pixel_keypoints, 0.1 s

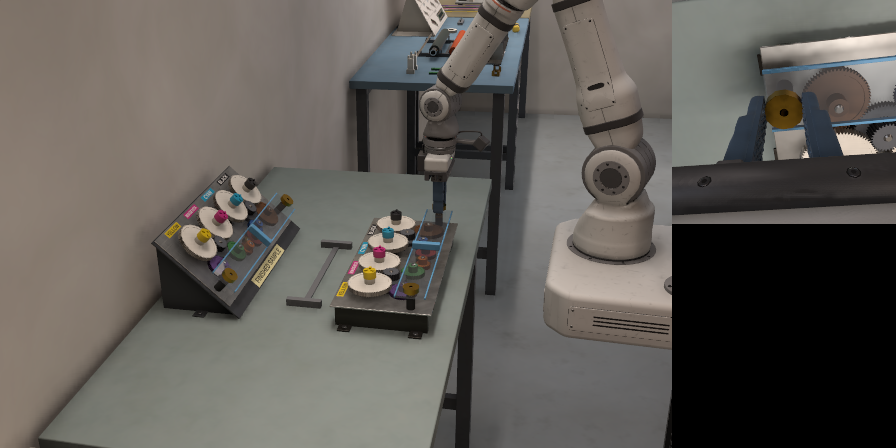R 220 -42 1864, 4 91 41, -26 40 -88, 27. Base. Camera 823, -3 -91 -41

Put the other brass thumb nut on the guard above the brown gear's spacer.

R602389500603461504599477496 B500500500
